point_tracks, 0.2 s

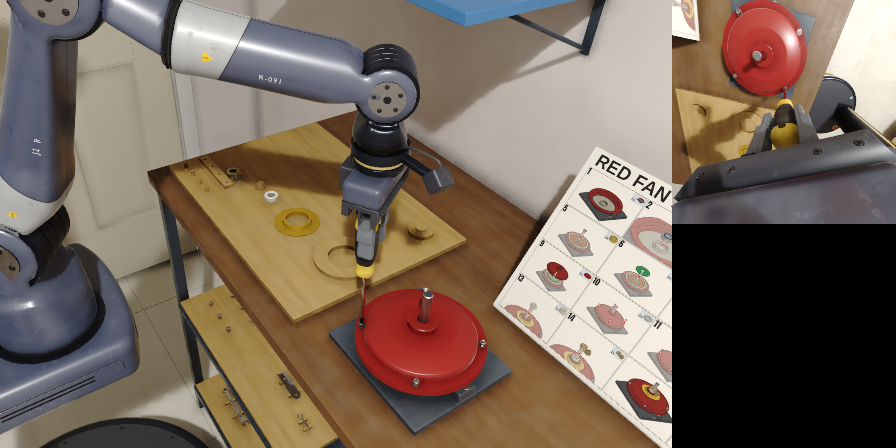R 47 22 782, -3 78 63, -42 56 -72, 31. Base. Camera 715, 3 -78 -62
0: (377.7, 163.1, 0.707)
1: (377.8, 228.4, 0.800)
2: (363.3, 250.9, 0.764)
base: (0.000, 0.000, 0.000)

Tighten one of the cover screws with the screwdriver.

0: (377.1, 165.6, 0.707)
1: (381.7, 236.3, 0.792)
2: (356.9, 247.3, 0.772)
